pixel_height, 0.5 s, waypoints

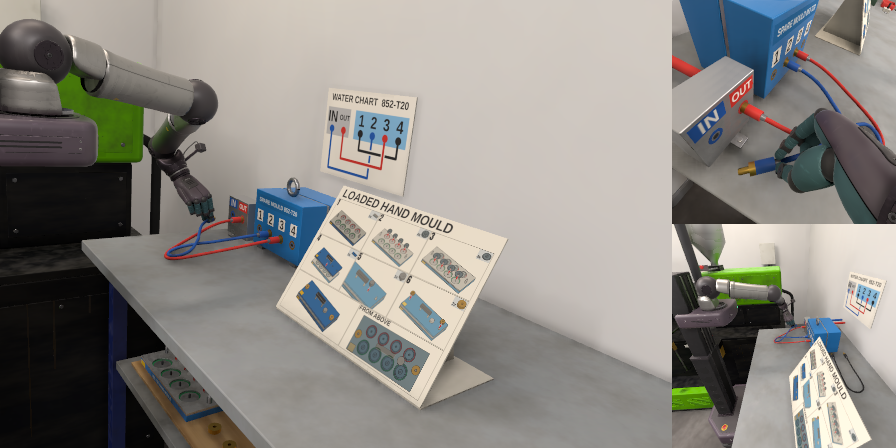R -339 402 1525, 22 92 33, 72 8 -69, 0, tips 11 40 123, 18 56 125, 7 45 62, -10 43 56, -22 42 51. Base. Camera 464, 3 24 97, 99 -11 0

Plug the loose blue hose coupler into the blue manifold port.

R205221046500500500500t505507498i499493497m500499504r500498504l501499502 B500500500
